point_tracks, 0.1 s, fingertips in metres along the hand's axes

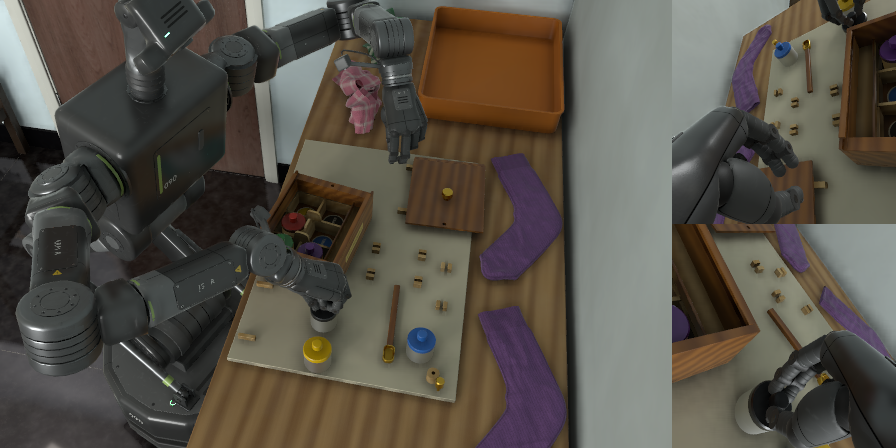R -24 143 1212, 0 67 74, 97 -17 15, 9, tips 15 35 124, 24 59 125, 6 60 125, -10 40 63, -21 39 57. L 116 -144 1346, 0 67 75, -23 -73 65, 16, tips 15 -32 124, 24 -63 125, 6 -62 125, -10 -40 66, -21 -39 59. Camera 1074, 0 -66 -75
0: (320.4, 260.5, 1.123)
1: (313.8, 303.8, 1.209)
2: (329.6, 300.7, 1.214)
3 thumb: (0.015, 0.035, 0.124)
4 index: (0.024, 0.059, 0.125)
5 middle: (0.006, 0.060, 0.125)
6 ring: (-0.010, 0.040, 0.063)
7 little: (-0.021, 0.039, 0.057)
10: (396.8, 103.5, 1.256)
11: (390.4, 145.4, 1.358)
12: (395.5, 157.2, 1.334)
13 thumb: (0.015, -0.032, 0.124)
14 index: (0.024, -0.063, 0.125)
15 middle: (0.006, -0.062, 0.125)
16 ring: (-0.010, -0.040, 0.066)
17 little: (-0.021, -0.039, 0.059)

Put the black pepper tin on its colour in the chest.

0: (320.4, 252.1, 1.106)
1: (316.2, 296.1, 1.194)
2: (327.2, 294.0, 1.197)
3 thumb: (0.017, 0.049, 0.120)
4 index: (0.022, 0.052, 0.123)
5 middle: (0.006, 0.053, 0.122)
6 ring: (-0.010, 0.040, 0.061)
7 little: (-0.021, 0.040, 0.055)
10: (396.8, 103.5, 1.256)
11: (390.4, 145.3, 1.358)
12: (395.5, 157.3, 1.334)
16 ring: (-0.010, -0.040, 0.065)
